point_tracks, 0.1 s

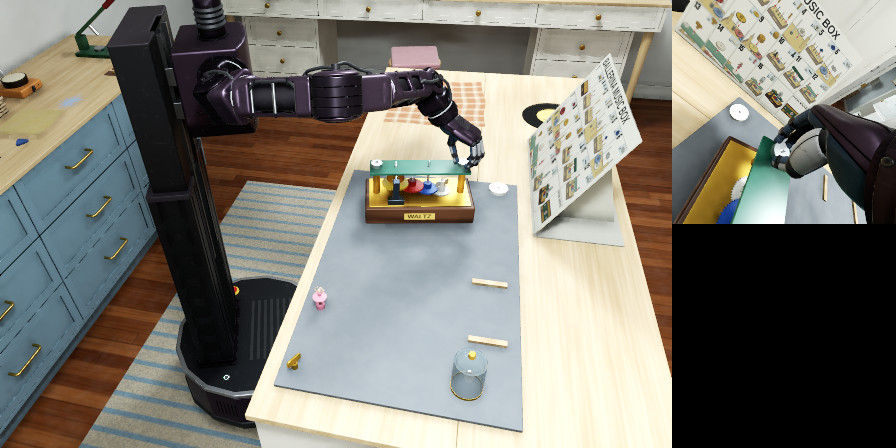R 288 -146 1225, 4 77 64, 97 12 -21, 16, tips 10 26 104, 20 52 105, 2 56 106, -10 48 102, -24 50 92. Base. Camera 1704, -5 -77 -64
0: (468.2, 110.7, 1.149)
1: (454.2, 157.8, 1.229)
2: (470.3, 159.3, 1.222)
3: (0.010, 0.026, 0.104)
4: (0.020, 0.052, 0.105)
5: (0.002, 0.056, 0.106)
6: (-0.010, 0.048, 0.102)
7: (-0.024, 0.050, 0.092)
base: (0.000, 0.000, 0.000)

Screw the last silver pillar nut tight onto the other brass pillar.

0: (468.8, 111.0, 1.147)
1: (458.3, 158.6, 1.225)
2: (467.3, 159.5, 1.221)
3: (0.023, 0.056, 0.089)
4: (0.017, 0.038, 0.099)
5: (0.004, 0.040, 0.099)
